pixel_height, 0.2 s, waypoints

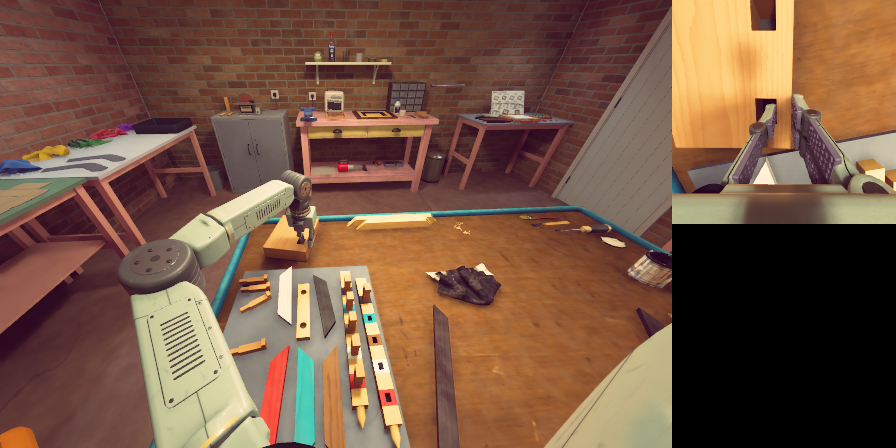R -105 513 617, 3 98 21, 99 0 -15, 18. Base. Head -29 36. Camera 577, 0 58 81, 100 0 0

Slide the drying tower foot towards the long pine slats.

R312238064500491500482 B500500500 E500500
